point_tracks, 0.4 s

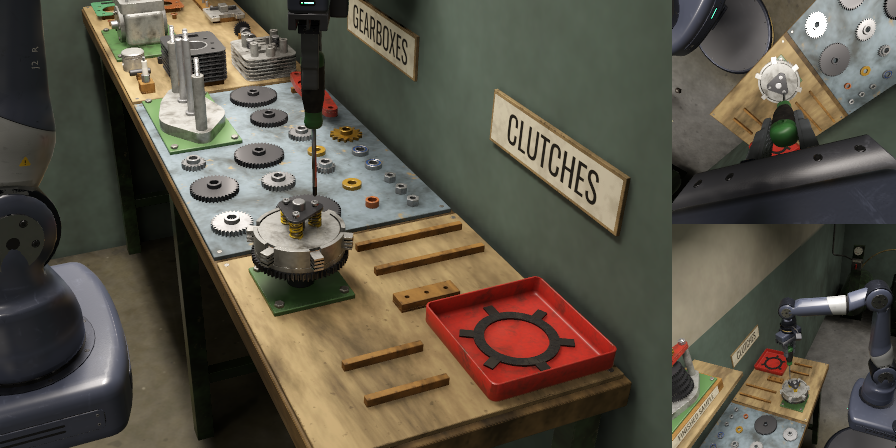R -31 -190 1109, -1 87 50, 5 -50 87, 31. Base. Camera 715, 0 -86 -51
0: (310.3, -22.7, 1.049)
1: (309.1, 80.1, 1.087)
2: (312.3, 65.9, 1.131)
base: (0.000, 0.000, 0.000)

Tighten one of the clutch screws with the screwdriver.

0: (310.2, -19.7, 1.051)
1: (309.7, 81.5, 1.093)
2: (312.2, 70.0, 1.129)
